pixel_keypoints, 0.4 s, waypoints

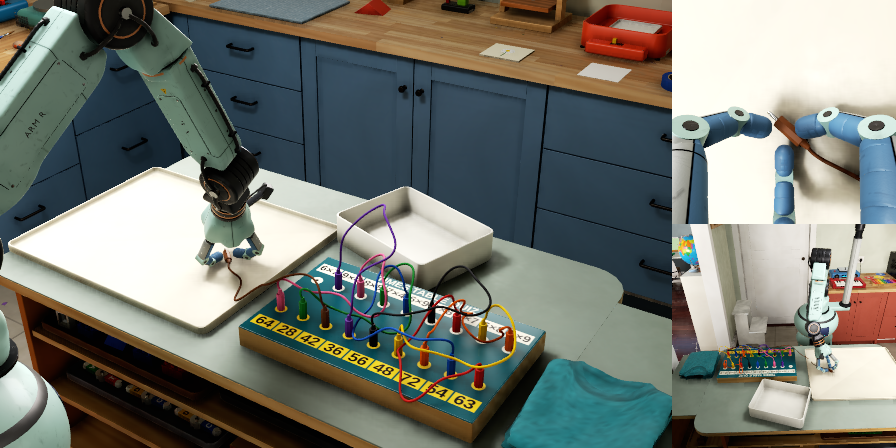R -200 51 1649, -12 52 84, 26 84 -48, 24, tips 0 -20 133, 17 10 133, -17 10 133. Base. Camera 1669, -2 -87 -49

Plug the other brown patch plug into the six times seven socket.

R392494503388531503393561503t500501500i500500500m500500500 B500500500
